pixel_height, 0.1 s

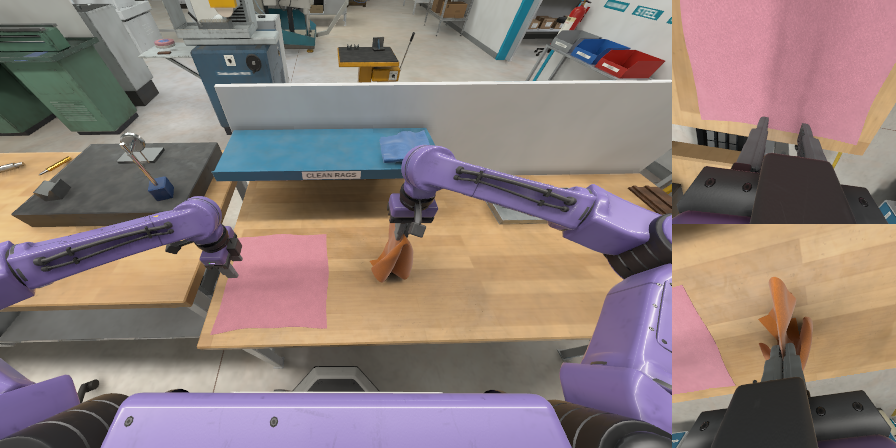R 168 470 336, 0 100 0, 100 0 0, 6. L -282 559 290, 0 100 0, 4 0 -100, 40. Base. Head 0 52. Camera 635, 0 79 62, 100 0 0

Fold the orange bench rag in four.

R400233165500500500498 L233265075 B500500500
